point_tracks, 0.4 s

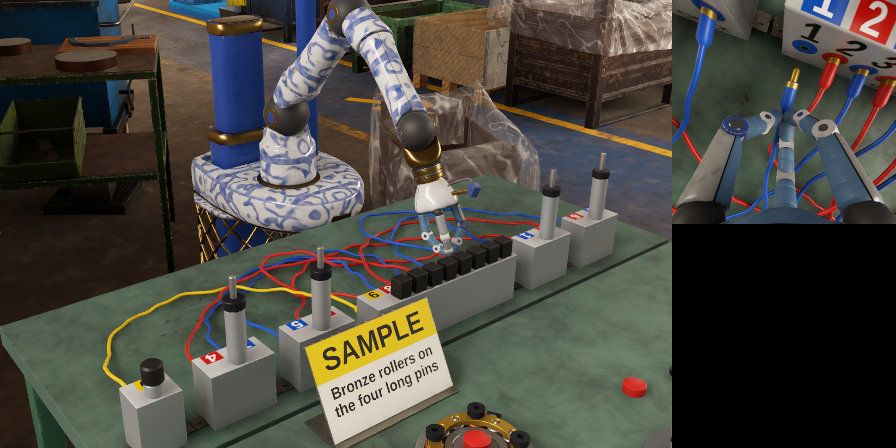R 229 54 1624, 28 94 17, -88 32 -36, 0, tips 0 -11 147, 6 4 148, -2 5 143. Base. Camera 764, -1 -91 -40
0: (432.8, 193.0, 1.604)
1: (452.6, 248.0, 1.628)
2: (444.4, 251.3, 1.621)
3: (0.000, -0.011, 0.147)
4: (0.006, 0.004, 0.148)
5: (-0.002, 0.005, 0.143)
base: (0.000, 0.000, 0.000)

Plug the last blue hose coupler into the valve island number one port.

0: (432.3, 192.8, 1.603)
1: (457.1, 245.8, 1.631)
2: (438.9, 253.2, 1.615)
3: (0.000, 0.014, 0.132)
4: (-0.023, -0.013, 0.123)
5: (0.017, -0.010, 0.126)
